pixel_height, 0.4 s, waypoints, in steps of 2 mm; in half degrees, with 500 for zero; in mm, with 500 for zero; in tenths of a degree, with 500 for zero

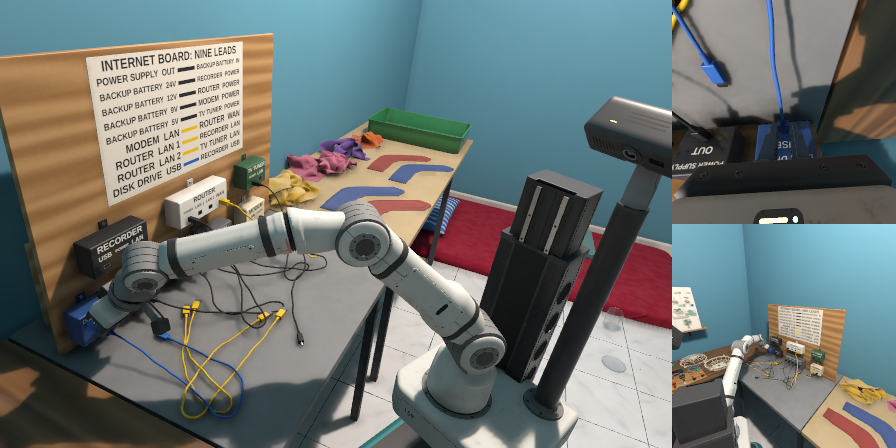R -392 638 687, -50 84 22, -40 0 -91, 15. Base. Camera 1457, 5 47 88, 100 -10 0

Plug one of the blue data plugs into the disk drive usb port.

R106326409500500500515 B500500500
